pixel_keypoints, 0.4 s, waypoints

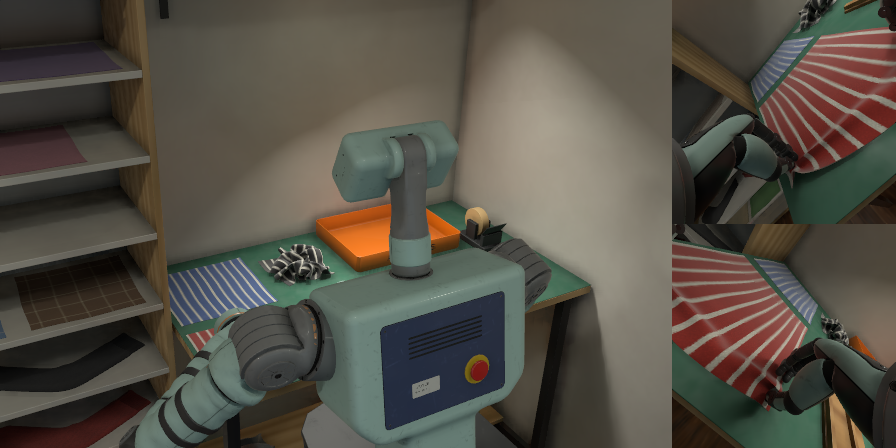R -44 281 1695, -3 89 45, -48 -41 77, 21, tips 13 21 104, 17 55 104, 3 55 104. L -227 319 1604, -3 89 45, 48 41 -77, 0, tips 10 -36 102, 18 -39 104, 7 -45 106. Base. Camera 1013, 2 -90 -44

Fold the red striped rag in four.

R480620501483693504476682499t501508498i500497500m500497500 L390655500394729500390721500t506479490i497515492m497512494 B500500500
